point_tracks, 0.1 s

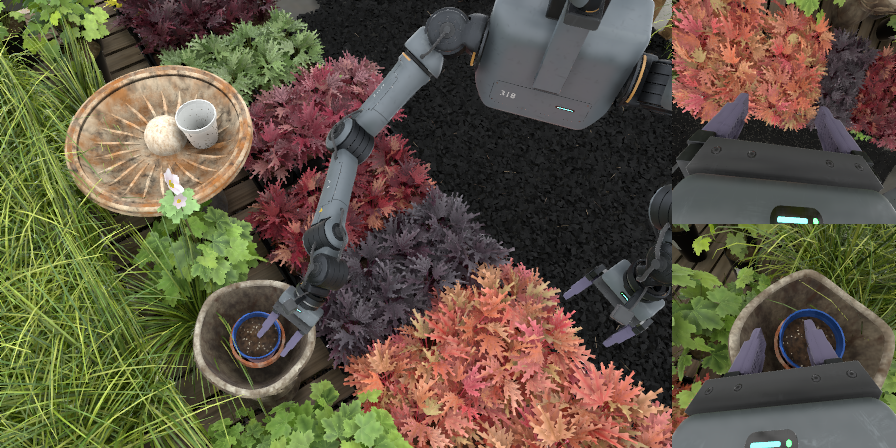R -137 260 1293, -57 76 30, -78 -62 6, 56. L 465 166 1051, -27 52 81, -56 -77 31, 94. Camera 2287, 0 -50 -87
0: (303.7, 300.8, 1.257)
1: (286.9, 350.2, 1.291)
2: (260.6, 328.8, 1.295)
10: (637.3, 285.7, 0.954)
11: (569.9, 289.0, 1.068)
12: (613.5, 340.4, 1.033)

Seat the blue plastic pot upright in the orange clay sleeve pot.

0: (311.2, 283.3, 1.243)
1: (294.0, 333.6, 1.277)
2: (267.4, 312.1, 1.282)
10: (637.1, 285.5, 0.954)
11: (569.8, 288.9, 1.069)
12: (613.4, 340.3, 1.034)
